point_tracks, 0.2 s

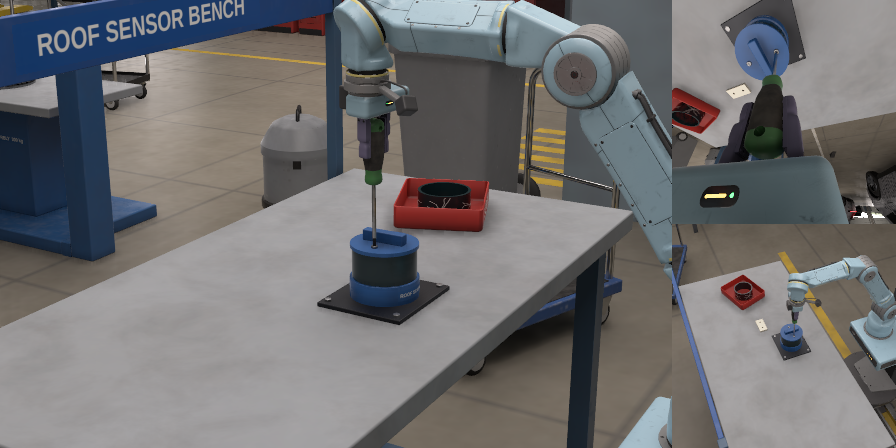R 47 -113 1684, 1 94 34, -66 26 -71, 31. Camera 681, -1 -95 -31
0: (366.4, 69.4, 1.644)
1: (377.0, 144.6, 1.702)
2: (355.3, 151.8, 1.666)

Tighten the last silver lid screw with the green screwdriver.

0: (364.2, 71.8, 1.647)
1: (369.3, 149.6, 1.692)
2: (358.8, 151.7, 1.681)
